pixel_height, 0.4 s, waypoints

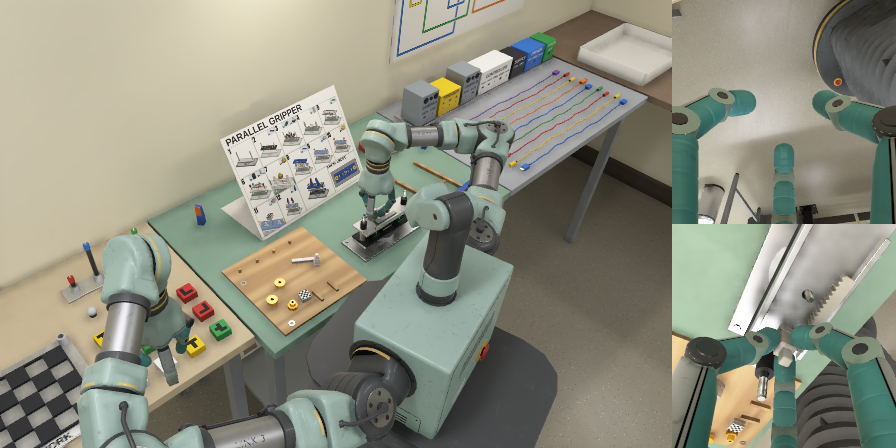R 130 1024 1166, 2 100 -1, 65 -2 -76, 11, tips 0 -12 146, 13 7 146, -12 8 146. L -262 832 562, 0 100 0, 55 0 84, 50, tips 0 33 147, 29 -16 147, -29 -17 146. Base. Camera 1130, 2 67 74, 100 -3 0

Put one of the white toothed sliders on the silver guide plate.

R373213102500499500489t500509495i485495492m514494493 L165360299500500500501t500500500i500500500m500500500 B500500500
